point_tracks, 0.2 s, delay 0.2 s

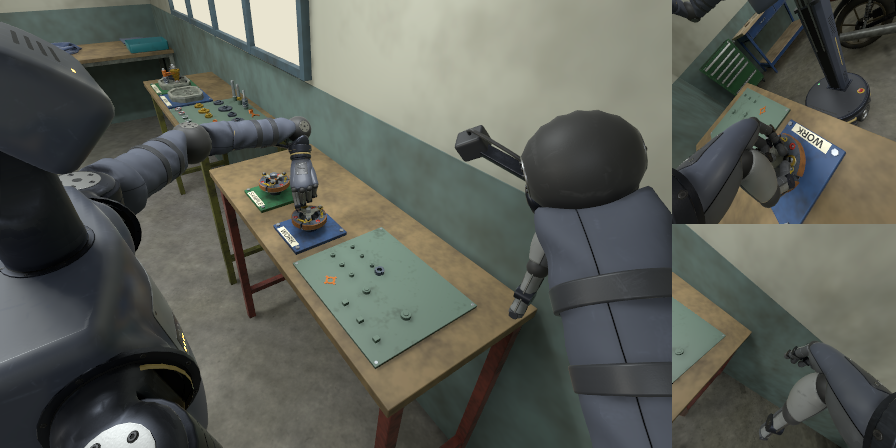R 248 73 431, 0 81 59, 83 -33 45, 96, tips 15 -12 123, 21 106 124, 4 106 125, -13 107 122, -28 104 102. L -107 -49 1080, 0 80 59, -14 -59 80, 2, tips 17 -34 107, 20 -57 109, 6 -45 63, -10 -43 56, -22 -42 51. Base. Camera 672, 0 -80 -60
0: (589.7, 198.7, 0.360)
1: (517.5, 307.1, 0.405)
2: (574.5, 266.4, 0.457)
3: (0.015, -0.012, 0.123)
4: (0.021, 0.106, 0.124)
5: (0.004, 0.106, 0.125)
6: (-0.013, 0.107, 0.122)
7: (-0.028, 0.104, 0.102)
10: (295.8, 169.8, 1.009)
11: (298.1, 204.3, 1.089)
12: (298.6, 208.4, 1.071)
13: (0.017, -0.034, 0.107)
14: (0.020, -0.057, 0.109)
15: (0.006, -0.045, 0.063)
16: (-0.010, -0.043, 0.056)
17: (-0.022, -0.042, 0.051)
base: (0.000, 0.000, 0.000)

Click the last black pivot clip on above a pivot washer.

0: (589.7, 198.8, 0.360)
1: (517.5, 307.2, 0.405)
2: (574.5, 266.5, 0.457)
10: (295.8, 171.9, 1.012)
11: (298.1, 206.3, 1.091)
12: (298.5, 210.1, 1.075)
13: (0.018, -0.043, 0.103)
14: (0.020, -0.049, 0.104)
